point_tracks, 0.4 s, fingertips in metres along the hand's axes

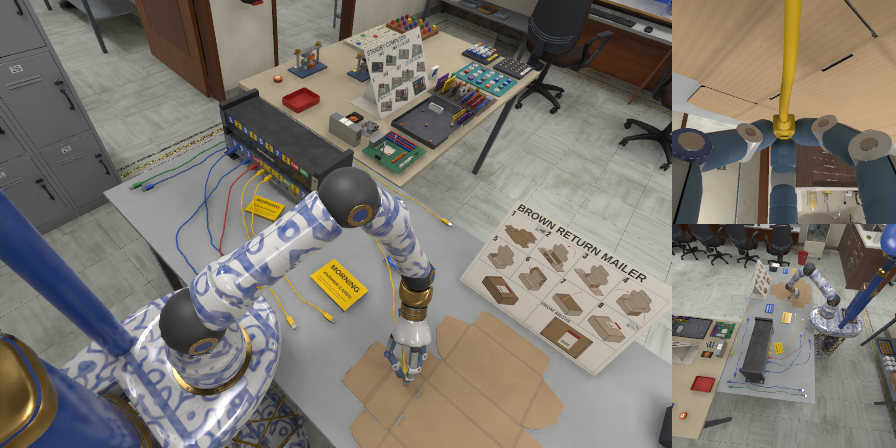R 167 357 844, -6 98 18, 89 14 -44, 6, tips 0 -14 144, 12 7 146, -5 2 145. Base. Camera 944, 8 -64 -77
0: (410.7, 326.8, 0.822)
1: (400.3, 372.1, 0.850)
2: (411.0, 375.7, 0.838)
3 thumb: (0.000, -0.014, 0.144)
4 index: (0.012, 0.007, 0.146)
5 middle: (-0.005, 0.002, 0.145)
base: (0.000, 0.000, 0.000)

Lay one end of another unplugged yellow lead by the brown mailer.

0: (384.1, 339.7, 0.839)
1: (368.6, 382.1, 0.867)
2: (375.5, 386.6, 0.855)
3 thumb: (0.001, 0.002, 0.135)
4 index: (-0.005, -0.009, 0.133)
5 middle: (0.005, -0.005, 0.138)
